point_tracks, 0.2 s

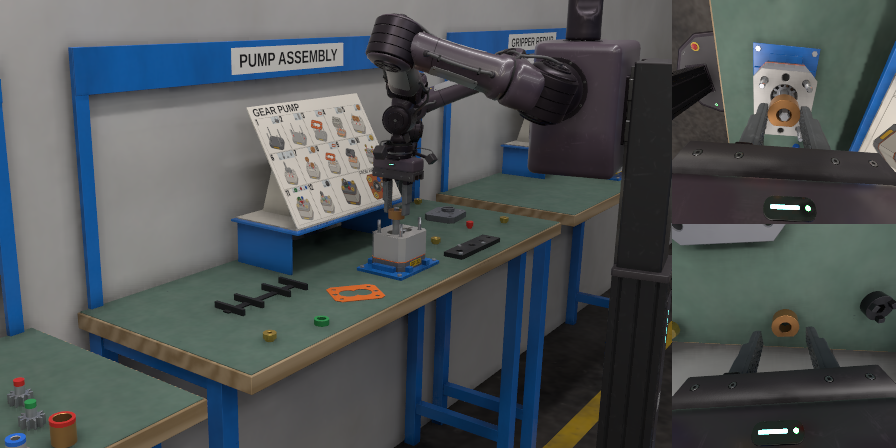R 177 -78 2409, -16 93 33, -47 22 -85, 52. L 141 -36 1892, -1 97 26, -79 -17 59, 38. Base. Camera 1444, 1 -97 -26
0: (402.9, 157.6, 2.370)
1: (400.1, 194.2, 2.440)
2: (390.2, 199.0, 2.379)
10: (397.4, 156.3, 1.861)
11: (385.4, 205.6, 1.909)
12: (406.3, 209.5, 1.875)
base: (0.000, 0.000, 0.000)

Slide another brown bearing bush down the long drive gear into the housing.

0: (402.8, 157.6, 2.370)
1: (400.1, 194.2, 2.440)
2: (390.2, 199.0, 2.378)
10: (396.9, 162.4, 1.865)
11: (387.9, 212.1, 1.907)
12: (403.0, 214.9, 1.883)
